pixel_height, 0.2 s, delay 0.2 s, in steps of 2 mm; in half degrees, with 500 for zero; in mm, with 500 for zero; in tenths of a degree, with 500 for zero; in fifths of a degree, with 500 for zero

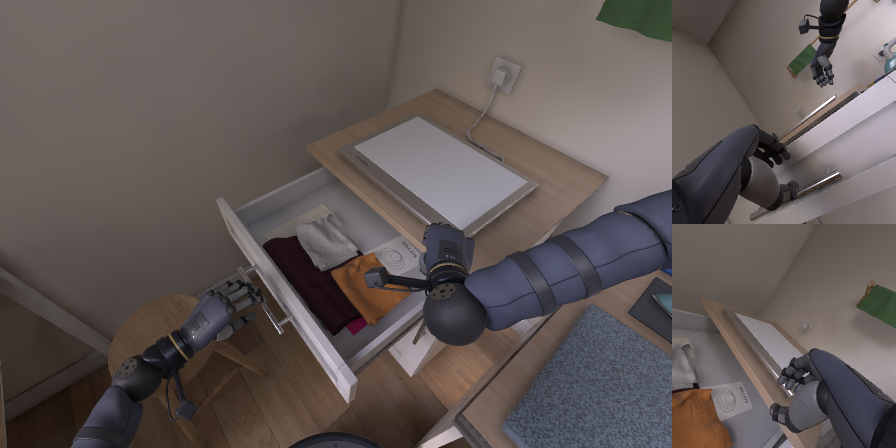R 171 494 345, 7 90 44, 28 -44 85, 28, tips 15 26 125, 21 68 125, 4 68 125, -13 69 122, -28 71 110. L -167 613 291, 55 62 56, -44 78 -44, 32, tips 15 -23 124, 21 -70 126, 4 -71 126, -13 -71 121, -27 -73 110. Base. Head 0 50. Camera 1367, 0 76 64, 100 0 0

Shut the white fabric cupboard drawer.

R426252437500500500501t500500500i500500500m500500500r500500500l500499500 L259312360501499499499t500500500i500500500m500500500r500500500l500500500 B500500500
